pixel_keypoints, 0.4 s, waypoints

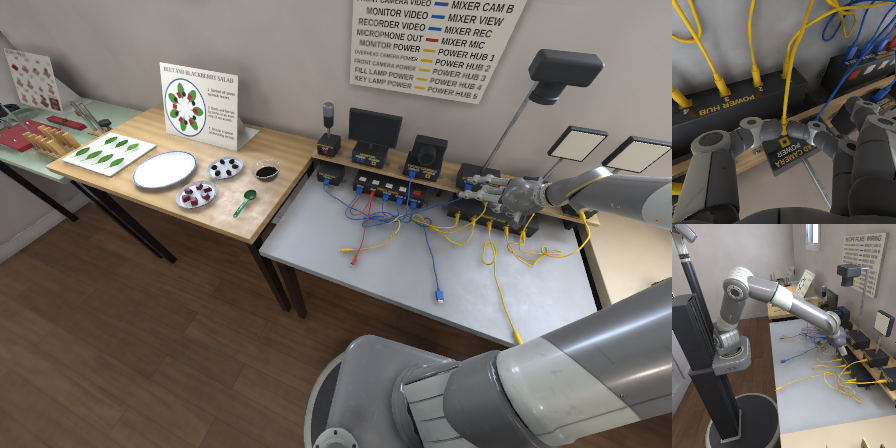R 512 -75 795, -22 0 98, -82 -54 -18, 4, tips 0 -14 158, 30 90 178, 0 13 161, -30 90 178. Base. Head 16 52. Camera 700, 0 -62 -79

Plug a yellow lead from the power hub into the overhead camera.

R683456504649465502647461505t500510493i500503499m500482489r500504499 B500500500 E500500
